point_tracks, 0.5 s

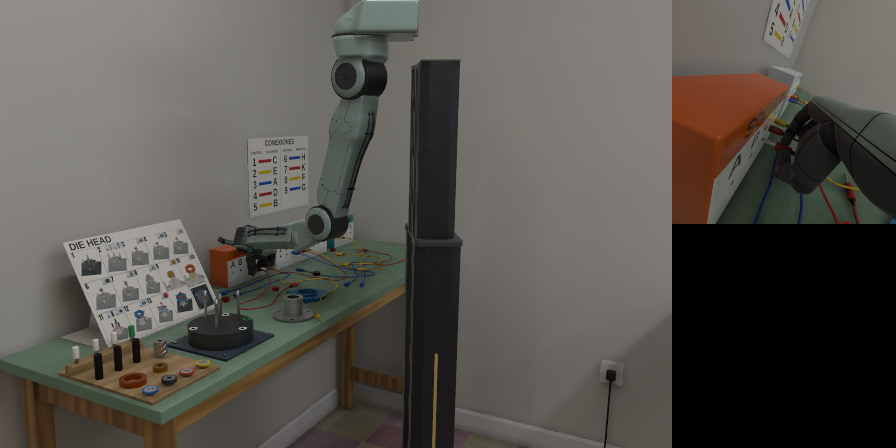R -278 167 2171, -13 80 59, 45 -48 75, 0, tips 22 41 128, 25 67 131, 8 53 76, -14 51 68. Base. Camera 586, 0 -98 -18
0: (258.6, 243.5, 2.101)
1: (255.3, 271.3, 2.164)
2: (258.4, 268.3, 2.179)
3: (0.022, 0.041, 0.128)
4: (0.025, 0.067, 0.131)
5: (0.008, 0.053, 0.076)
6: (-0.014, 0.051, 0.068)
base: (0.000, 0.000, 0.000)

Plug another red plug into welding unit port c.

0: (253.5, 242.5, 2.111)
1: (250.4, 270.3, 2.174)
2: (253.5, 267.3, 2.189)
3: (0.026, 0.067, 0.113)
4: (0.031, 0.042, 0.113)
5: (0.008, 0.054, 0.076)
6: (-0.014, 0.052, 0.068)
